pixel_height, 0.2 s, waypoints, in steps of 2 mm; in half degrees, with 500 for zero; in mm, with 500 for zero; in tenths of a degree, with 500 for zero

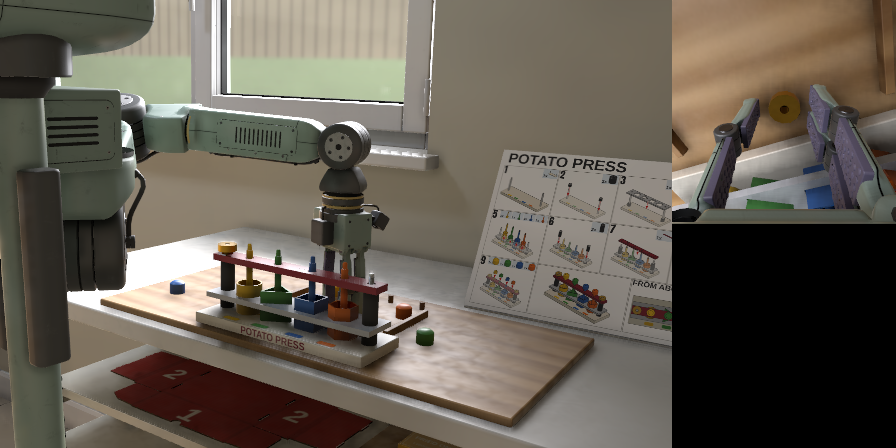R 16 342 1090, 0 100 1, 58 1 -81, 45. Base. Camera 1184, 1 19 98, 100 -3 0

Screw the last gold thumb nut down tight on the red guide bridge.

R338306418500500500476 B500500500
